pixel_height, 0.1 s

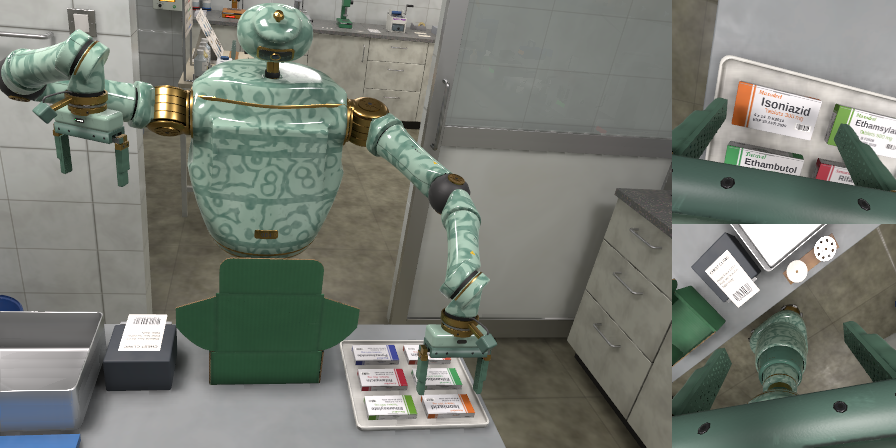R -404 450 991, 0 100 0, -96 0 28, 110. L 298 761 839, 2 98 -22, -99 -2 -15, 105. Base. Camera 822, 5 46 89, 99 -10 0

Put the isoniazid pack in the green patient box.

R093171372500500500500 L449385062499500500500 B500500500
